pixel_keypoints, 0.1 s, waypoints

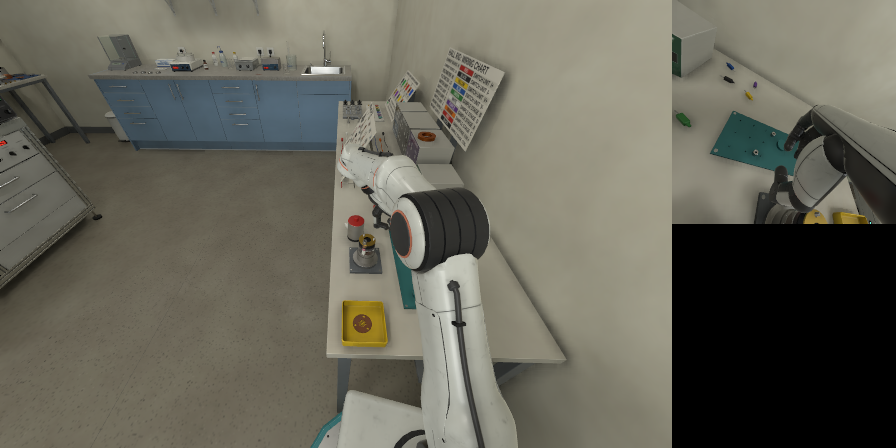R 197 25 839, 4 75 66, 96 16 -24, 17, tips 24 40 155, 25 94 156, 9 62 105, -14 57 94, -30 55 84. Camera 682, 0 -73 -68

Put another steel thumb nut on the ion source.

R565482564556519557564520565t499500499i500500500m500500499r500499500l500500500
